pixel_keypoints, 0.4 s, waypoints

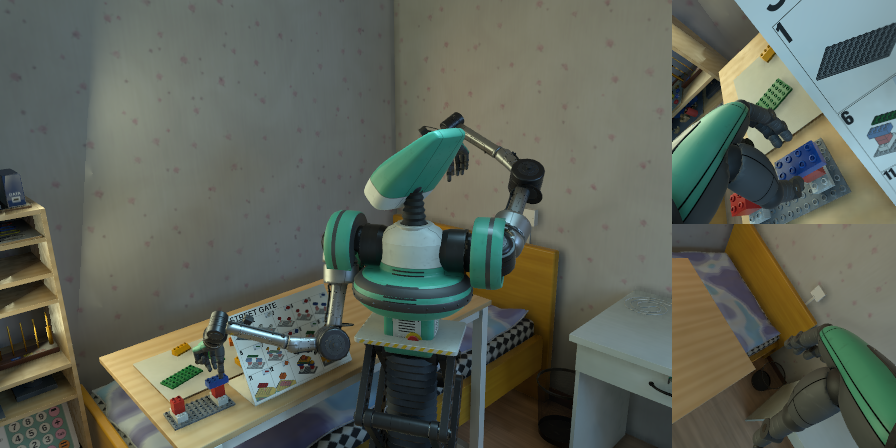R 417 -174 1937, 5 96 27, 36 -27 90, 96, tips 15 -12 123, 21 106 124, 4 106 125, -13 107 122, -28 104 102. L -364 444 1639, 7 96 28, 60 18 -78, 43, tips 15 -18 124, 24 -76 126, 6 -76 126, -10 -41 64, -22 -39 58. Base. Camera 971, -4 -96 -27

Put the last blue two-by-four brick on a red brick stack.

R614377500 L375661499386721497375708502t500500500i500500500m500500500r500501502l500500502 B500500500
